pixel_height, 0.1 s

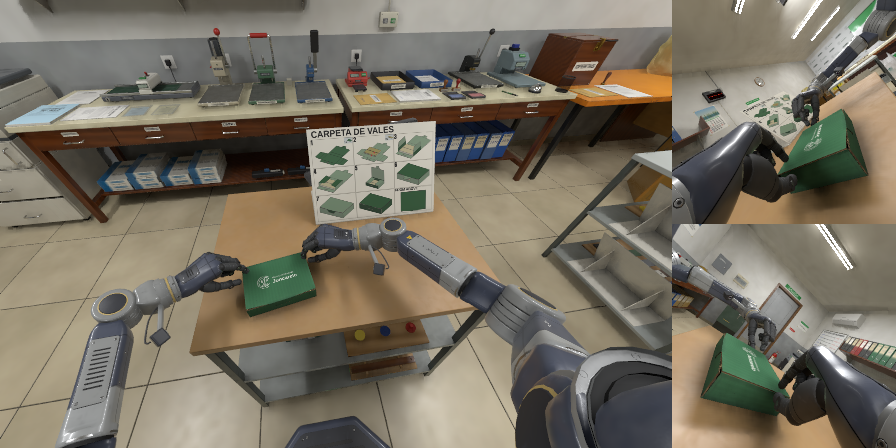R -76 537 413, -67 74 0, -74 -67 1, 0, tips 16 36 122, 16 58 123, 6 43 73, -10 40 65, -21 39 58. L -245 537 353, 52 74 43, -57 67 -47, 10, tips 15 -29 125, 15 -64 126, 6 -44 74, -10 -40 66, -21 -39 59. Base. Camera 586, 0 70 71, 100 0 0

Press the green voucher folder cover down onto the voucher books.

R306259040500500500501t499494502i499505502m500500501r500500501l500500501 L242276040500501500496t500497500i500501500m499500500r500500500l500500500 B500500500
